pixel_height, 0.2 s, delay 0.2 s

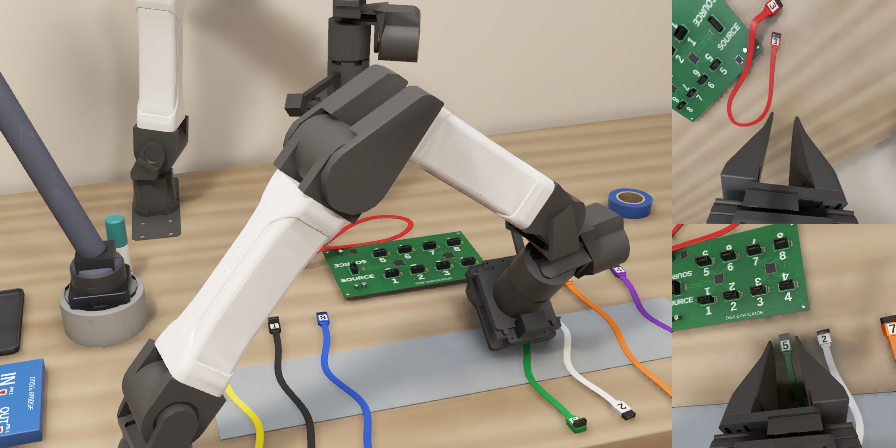R 168 617 959, -18 80 57, 96 1 29, 28. L -24 531 1150, -4 100 -2, -78 -2 62, 26. Camera 630, -1 48 88, 100 2 0

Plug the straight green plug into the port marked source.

R480289013499499501500 L325163100500500500500
